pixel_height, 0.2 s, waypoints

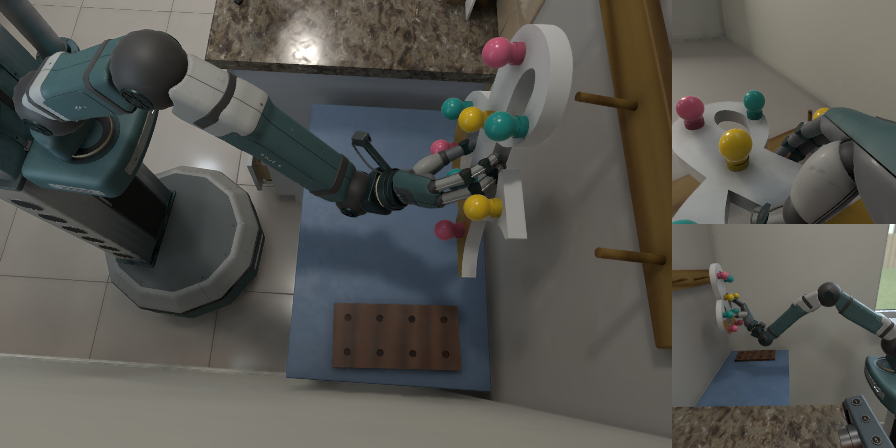R 198 515 269, 83 -44 34, 1 -60 -80, 52, tips 15 10 124, 23 78 125, 6 77 125. Base. Camera 895, 0 95 32, 100 0 0

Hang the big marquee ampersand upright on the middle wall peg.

R488155389499501498485t505533493i499486498m500485495 B500500500
